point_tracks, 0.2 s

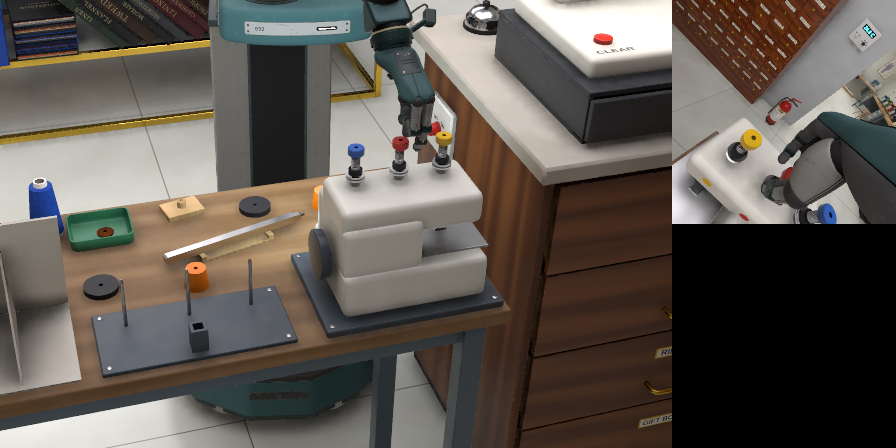R 117 -136 1678, -3 83 56, 36 53 -77, 15, tips 18 26 124, 15 69 125, 7 44 74. Camera 1090, 2 -83 -56
0: (415.9, 64.6, 1.611)
1: (406.0, 129.8, 1.692)
2: (415.4, 140.3, 1.665)
3: (0.018, 0.026, 0.124)
4: (0.015, 0.069, 0.125)
5: (0.007, 0.044, 0.074)

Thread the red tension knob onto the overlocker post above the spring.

0: (405.7, 63.6, 1.611)
1: (396.4, 128.5, 1.693)
2: (405.5, 139.7, 1.664)
3: (0.016, 0.025, 0.124)
4: (0.015, 0.070, 0.125)
